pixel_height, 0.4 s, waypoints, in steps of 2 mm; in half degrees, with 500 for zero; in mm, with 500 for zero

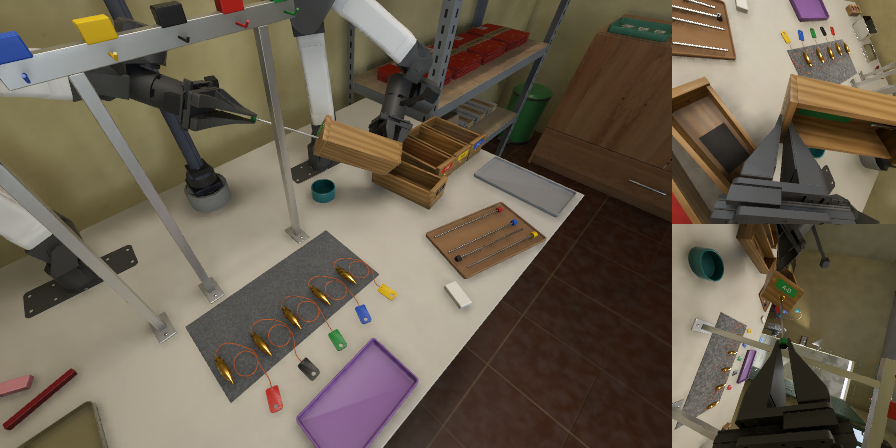R -170 286 540, 94 30 -17, 34 -89 30, 10. L 113 399 567, -24 64 -73, -93 -37 -2, 7. Camera 1301, -1 74 67, 100 2 0

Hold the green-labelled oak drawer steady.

R286128494502500499495 L389155451500500500493
